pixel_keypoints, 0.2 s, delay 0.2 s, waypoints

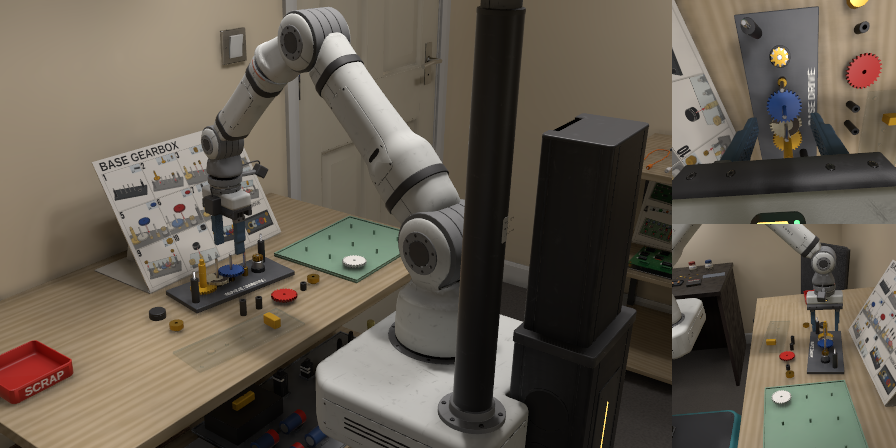R -226 41 1640, 1 93 37, 69 26 -68, 63. Base. Camera 1511, 0 -93 -37

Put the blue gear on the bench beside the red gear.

R390456502382526502406542503 B500500500
